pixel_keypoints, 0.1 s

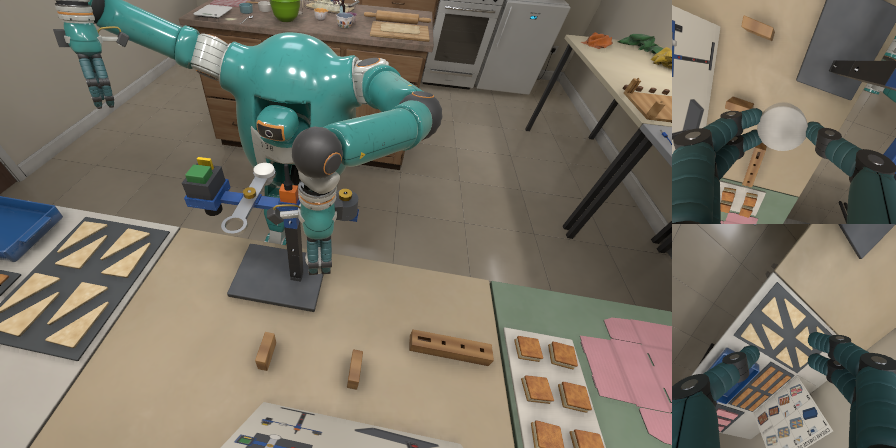R -532 -289 759, -8 82 57, 58 50 -64, 46, tips 0 -32 146, 12 31 146, -12 31 147. L -35 59 646, -4 69 73, -11 -73 68, 39, tips 0 28 145, 12 -28 147, -12 -28 146. Base. Camera 805, 4 -68 -73

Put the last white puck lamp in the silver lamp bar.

R248220500265303503268315497t500500500i500499500m500500500 L460435444462498445465524459t500484495i500513497m500513497 B500500500
